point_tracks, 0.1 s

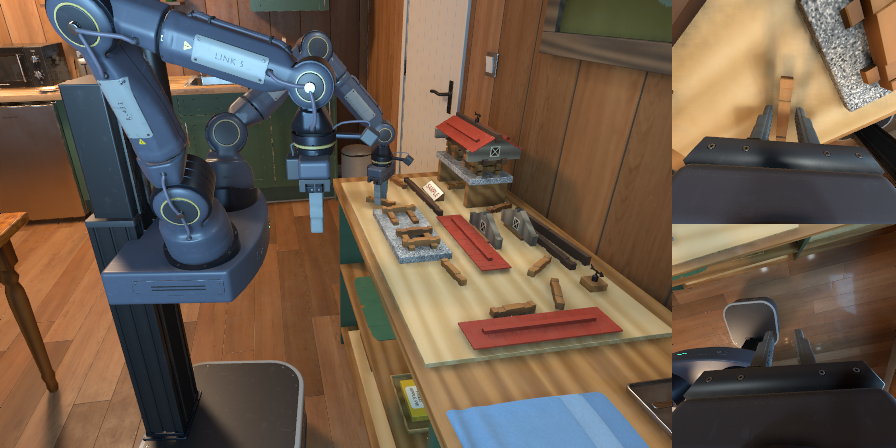R -31 -7 753, 2 90 45, 2 44 -90, 29. L 146 -81 1468, 1 89 45, -50 39 -77, 32. Base. Camera 610, -1 -90 -44
0: (313.8, 149.8, 0.700)
1: (316.7, 212.8, 0.775)
2: (316.1, 225.5, 0.731)
10: (380.8, 163.2, 1.415)
11: (376.2, 201.0, 1.448)
12: (383.0, 195.4, 1.489)
base: (0.000, 0.000, 0.000)

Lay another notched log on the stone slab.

0: (313.8, 149.8, 0.700)
1: (316.7, 212.7, 0.775)
2: (316.2, 225.5, 0.731)
10: (380.8, 163.2, 1.415)
11: (378.3, 199.2, 1.461)
12: (380.9, 197.0, 1.476)
